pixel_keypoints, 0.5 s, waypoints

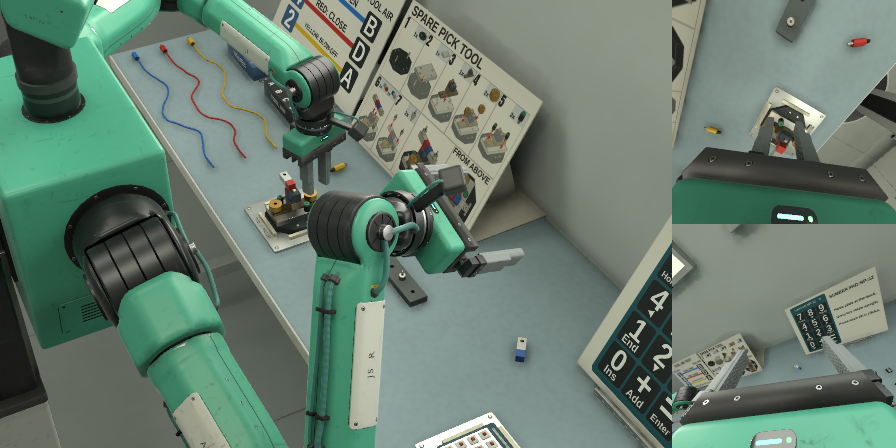R 169 -10 1205, 73 -6 68, 47 78 -42, 110. L -35 -74 1868, 2 77 64, -68 47 -55, 30. Base. Camera 2125, -2 -77 -64

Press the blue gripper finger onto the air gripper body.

R575496499616422499675553499 L526385469526483467527456474 B500500500
